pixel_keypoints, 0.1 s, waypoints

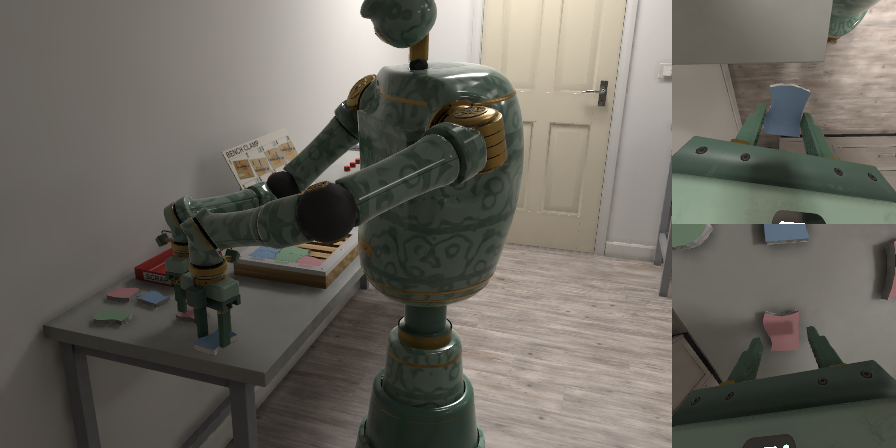R -337 178 1504, 0 94 34, 39 -31 87, 62. L -234 214 1232, 1 95 32, 81 18 -55, 49. Base. Camera 708, -1 -94 -33

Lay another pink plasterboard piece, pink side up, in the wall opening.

R353551502346633502366610502 L373578500389670503366658498 B500501500
